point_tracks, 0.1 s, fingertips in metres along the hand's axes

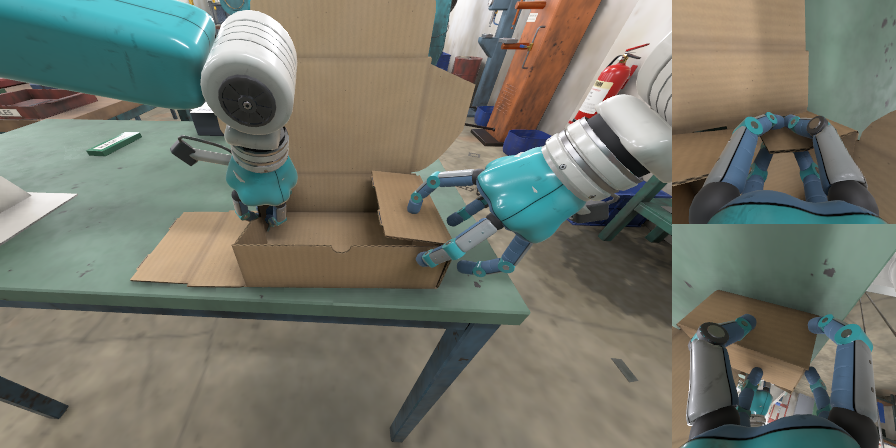R 127 15 296, -46 45 77, -63 45 -64, 79, tips 0 -47 123, 42 0 123, 0 46 123, -46 0 123. L -108 -17 385, -19 49 85, -64 -72 26, 4, tips 0 9 123, 8 0 122, 0 -8 123, -6 0 122. Base. Head 0 40. Camera 268, 0 -77 -64
0: (556.3, 175.8, 0.204)
1: (454.9, 217.7, 0.328)
2: (425.0, 258.1, 0.265)
3 thumb: (0.000, -0.047, 0.123)
4 index: (0.042, 0.000, 0.123)
5 middle: (0.000, 0.046, 0.123)
6 ring: (-0.046, 0.000, 0.123)
10: (260.4, 157.0, 0.283)
11: (260.8, 207.0, 0.388)
12: (269.5, 217.7, 0.382)
13 thumb: (0.000, 0.009, 0.123)
14 index: (0.008, 0.000, 0.122)
15 middle: (0.000, -0.008, 0.123)
16 ring: (-0.006, 0.000, 0.122)
base: (0.000, 0.000, 0.000)
head: (-0.001, 0.697)

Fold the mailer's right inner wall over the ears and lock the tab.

0: (547.6, 174.0, 0.208)
1: (452.7, 214.3, 0.336)
2: (418.6, 258.8, 0.265)
3 thumb: (0.000, -0.050, 0.123)
4 index: (0.049, 0.000, 0.123)
5 middle: (0.000, 0.053, 0.122)
6 ring: (-0.053, 0.000, 0.122)
10: (259.5, 165.7, 0.289)
11: (261.3, 214.7, 0.393)
12: (268.5, 223.6, 0.387)
13 thumb: (0.001, -0.019, 0.101)
14 index: (-0.027, 0.002, 0.089)
15 middle: (0.002, 0.023, 0.098)
16 ring: (0.027, 0.003, 0.091)
